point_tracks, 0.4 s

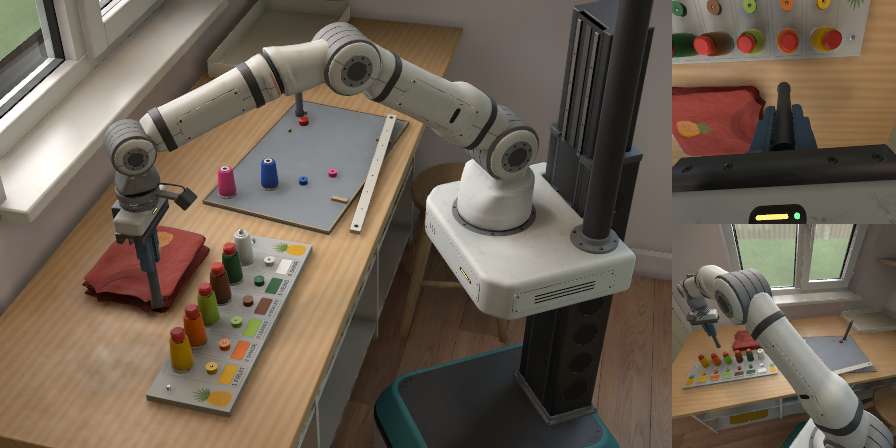R -314 61 1596, 2 80 60, -23 59 -78, 17. Base. Camera 1176, -2 -80 -60
0: (138.7, 201.0, 1.524)
1: (153.1, 252.3, 1.611)
2: (144.7, 265.8, 1.582)
base: (0.000, 0.000, 0.000)

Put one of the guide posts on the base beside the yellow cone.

0: (128.3, 237.8, 1.466)
1: (140.4, 289.6, 1.551)
2: (139.0, 303.0, 1.525)
